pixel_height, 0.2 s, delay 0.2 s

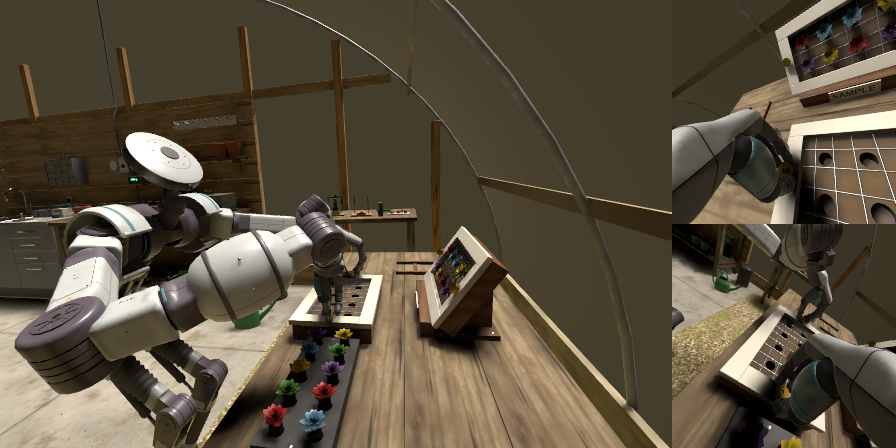R -36 363 753, 0 100 0, 22 0 97, 20, tips 22 38 153, 34 79 155, 9 78 154. L 30 362 1069, 0 100 -1, -94 -1 -33, 20, tips 22 -37 153, 33 -77 154, 9 -79 154. Base. Camera 445, -1 18 98, 100 6 0

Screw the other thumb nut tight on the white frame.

R329310083499570500482t501514495i499492497m500496498 L349268084501569499481t501479493i499511496m499510495 B500500500
